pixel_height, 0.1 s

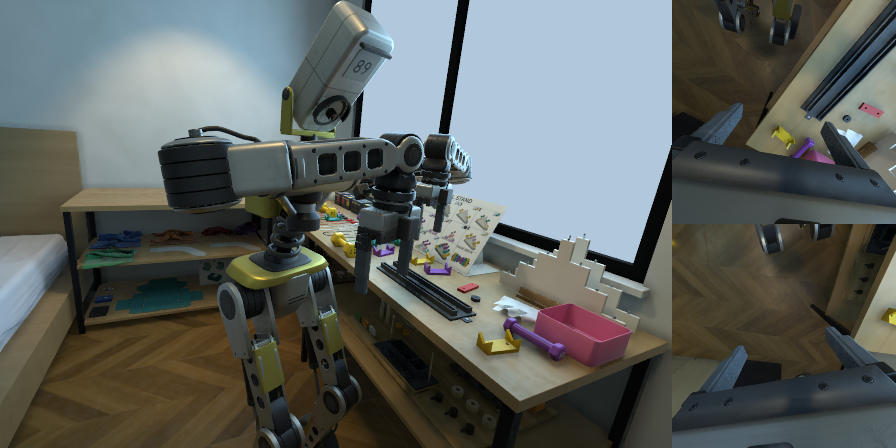R 99 227 533, 0 100 0, 69 0 72, 110. L 248 216 815, 0 100 0, 67 0 74, 110. Base. Camera 471, 2 25 97, 100 -8 0

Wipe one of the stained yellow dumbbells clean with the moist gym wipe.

R383275245 L437236240500493500492 B500500500
